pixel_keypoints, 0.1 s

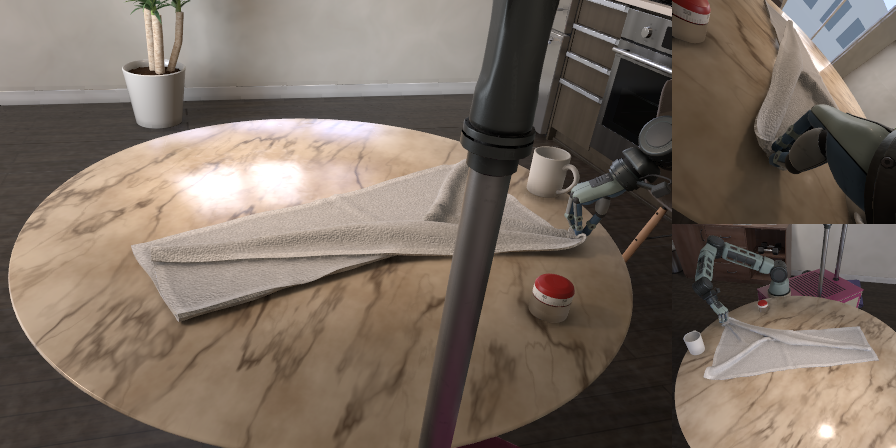R 474 10 1155, -7 86 50, -98 -14 11, 0, tips 13 28 105, 18 42 105, 6 40 104, -11 39 102, -24 40 92. Camera 1337, 5 -86 -50

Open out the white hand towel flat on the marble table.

R761431503749515503738513503t504536480i497478489m498494497r500501500l500500500
